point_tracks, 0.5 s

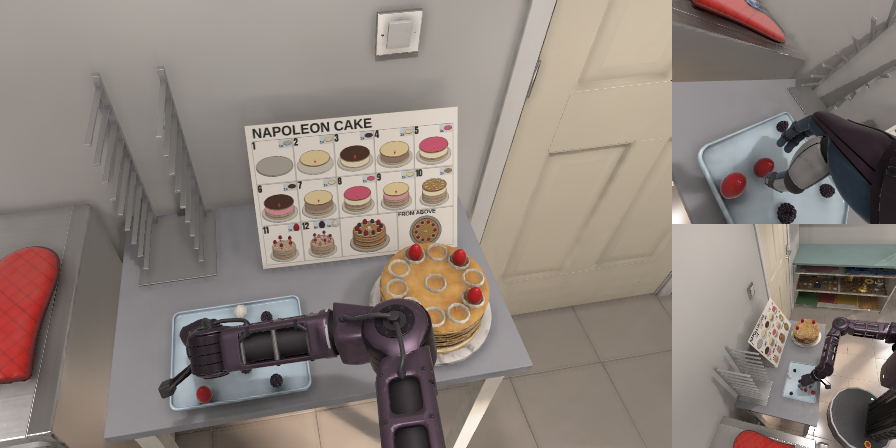R -233 236 932, 1 65 76, -53 -64 56, 35, tips 12 16 105, 20 63 106, 5 63 105, -9 34 55, -19 34 49. Base. Camera 1721, -1 -65 -76
0: (186.2, 323.4, 0.841)
1: (207.7, 370.9, 0.916)
2: (195.3, 346.3, 0.947)
3: (0.012, 0.016, 0.105)
4: (0.020, 0.063, 0.106)
5: (0.005, 0.063, 0.105)
6: (-0.009, 0.034, 0.055)
7: (-0.019, 0.034, 0.049)
base: (0.000, 0.000, 0.000)

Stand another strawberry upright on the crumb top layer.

0: (189.0, 324.7, 0.845)
1: (210.0, 371.8, 0.921)
2: (197.6, 347.3, 0.952)
3: (0.012, 0.015, 0.105)
4: (0.019, 0.063, 0.106)
5: (0.005, 0.064, 0.105)
